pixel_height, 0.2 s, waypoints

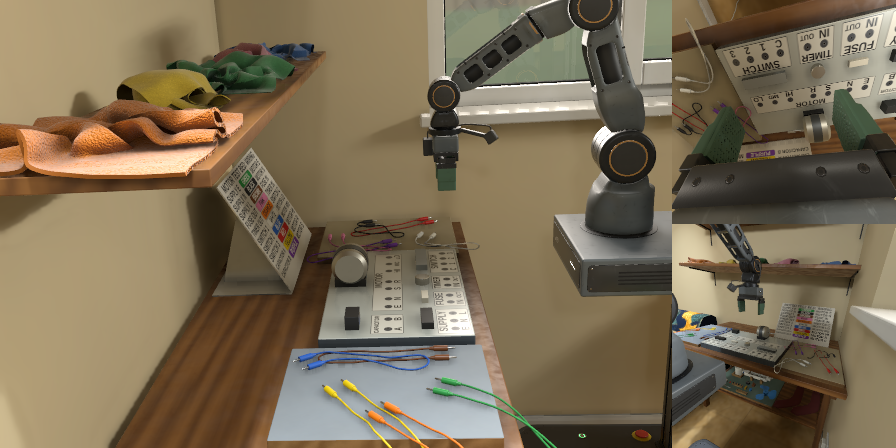R 217 422 1588, 0 100 0, -9 0 -100, 94. Base. Camera 676, -2 31 95, 100 6 0

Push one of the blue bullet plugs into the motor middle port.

R445178254 B500500535
